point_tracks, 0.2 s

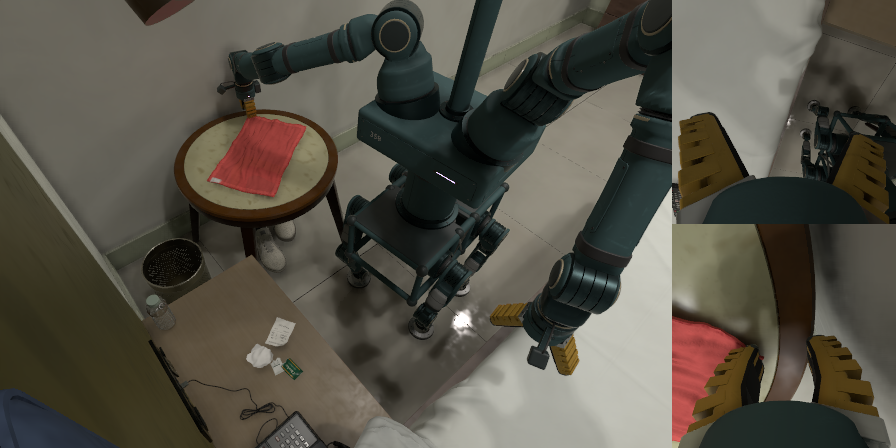R -335 -436 1572, -2 64 77, -46 -69 56, 43. L 335 206 715, -2 64 77, -72 -54 43, 87. Camera 1455, 2 -64 -77
0: (242.6, 80.6, 1.480)
1: (250.2, 113.4, 1.555)
2: (244.6, 104.7, 1.590)
10: (558.2, 308.3, 0.622)
11: (500.3, 321.7, 0.738)
12: (557.3, 362.5, 0.692)

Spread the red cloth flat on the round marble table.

0: (241.5, 76.6, 1.475)
1: (249.0, 109.6, 1.550)
2: (243.6, 101.1, 1.584)
10: (558.2, 308.4, 0.622)
11: (500.3, 321.8, 0.738)
12: (557.3, 362.7, 0.692)
